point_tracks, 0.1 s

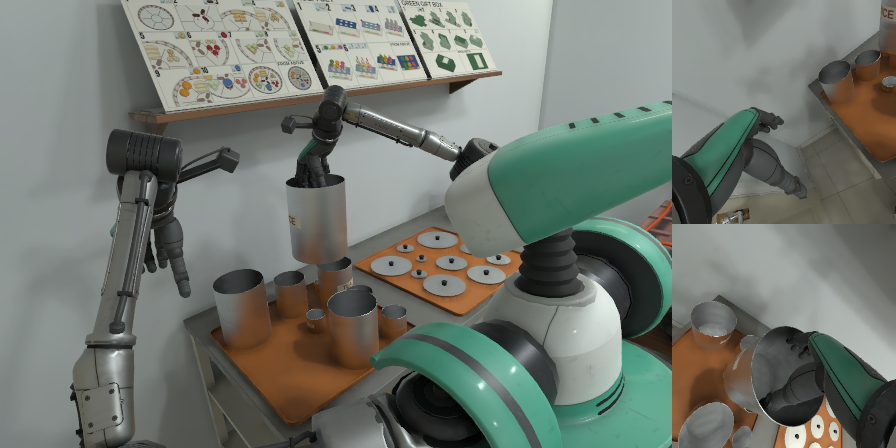R -48 -76 932, 15 94 31, -57 -17 80, 96, tips 23 -2 126, 23 116 120, 5 112 126, -13 100 117, -19 34 62. L -248 76 585, 8 92 37, 64 24 -73, 96, tips 15 12 123, 21 -106 124, 4 -106 125, -13 -107 122, -28 -104 102. Base. Camera 664, -7 -93 -37
0: (306.2, 140.6, 0.895)
1: (328.6, 193.7, 0.886)
2: (302.8, 188.6, 0.979)
3: (0.023, -0.002, 0.126)
4: (0.023, 0.116, 0.120)
5: (0.005, 0.112, 0.126)
6: (-0.013, 0.100, 0.117)
7: (-0.019, 0.034, 0.062)
10: (149.0, 198.0, 0.540)
11: (183.2, 288.1, 0.542)
12: (157.4, 261.8, 0.627)
13: (0.015, 0.012, 0.123)
14: (0.021, -0.106, 0.124)
15: (0.004, -0.106, 0.125)
16: (-0.013, -0.107, 0.122)
17: (-0.028, -0.104, 0.102)
base: (0.000, 0.000, 0.000)

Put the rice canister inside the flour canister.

0: (317.6, 130.7, 0.921)
1: (339.4, 182.2, 0.910)
2: (314.0, 178.3, 1.005)
3: (0.025, -0.032, 0.113)
4: (0.022, 0.124, 0.115)
5: (0.004, 0.128, 0.119)
6: (-0.013, 0.101, 0.117)
7: (-0.019, 0.034, 0.063)
10: (149.1, 198.0, 0.539)
11: (183.3, 288.1, 0.542)
12: (157.4, 261.8, 0.626)
